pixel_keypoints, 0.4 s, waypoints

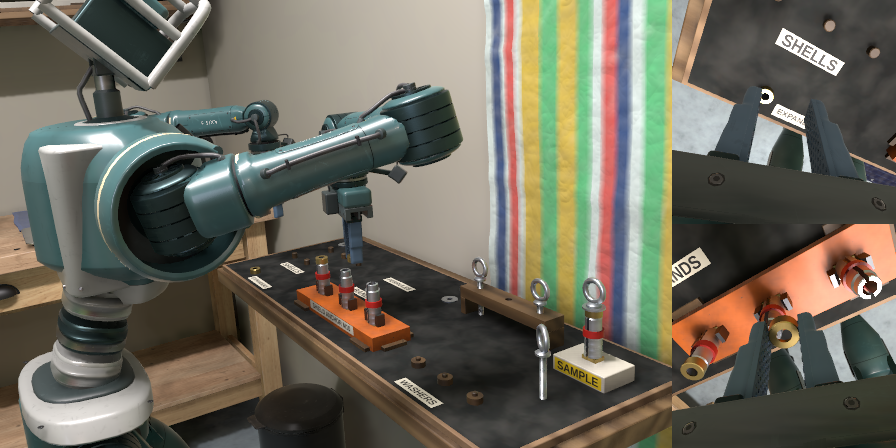R 31 51 1162, 8 96 25, 23 23 -95, 22. L -141 -30 1492, 8 96 25, 68 13 -72, 35. Base. Camera 484, -8 -96 -25

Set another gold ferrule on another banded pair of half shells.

R503444510505542508510551512 L429398500 B500500500
